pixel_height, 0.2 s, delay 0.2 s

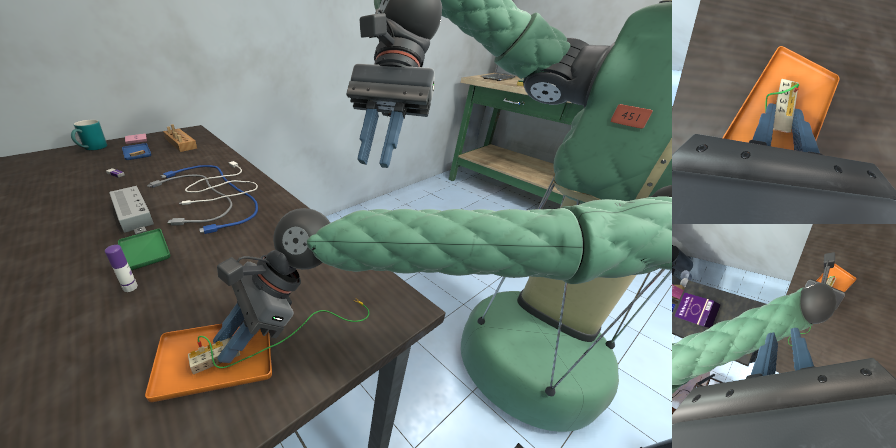R 56 167 428, -23 79 -57, -92 1 39, 20. L -163 430 312, -58 74 -33, -48 1 88, 24. Camera 454, 1 55 84, 100 -1 0

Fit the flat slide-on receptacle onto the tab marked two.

R368146291500500500500 L226344024500500498518
